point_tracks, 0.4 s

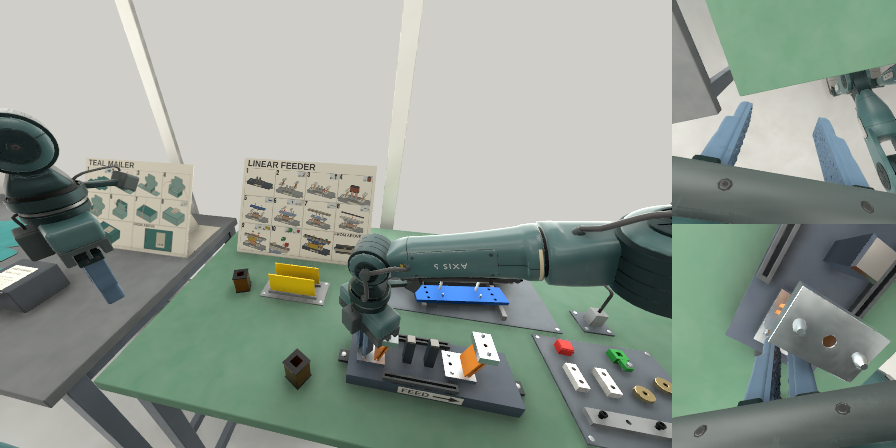R 55 231 496, 0 86 51, 55 43 -72, 8. L -346 89 385, 0 85 52, 80 31 -51, 58. Base. Head 11 31. Camera 511, 0 -86 -52
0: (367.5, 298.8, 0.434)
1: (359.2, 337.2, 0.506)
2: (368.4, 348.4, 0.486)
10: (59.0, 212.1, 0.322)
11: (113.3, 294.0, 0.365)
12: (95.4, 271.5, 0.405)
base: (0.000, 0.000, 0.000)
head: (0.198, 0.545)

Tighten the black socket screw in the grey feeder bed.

0: (367.7, 298.4, 0.434)
1: (363.8, 337.6, 0.504)
2: (363.7, 347.3, 0.487)
10: (59.0, 212.5, 0.323)
11: (113.3, 294.3, 0.366)
12: (95.4, 271.8, 0.405)
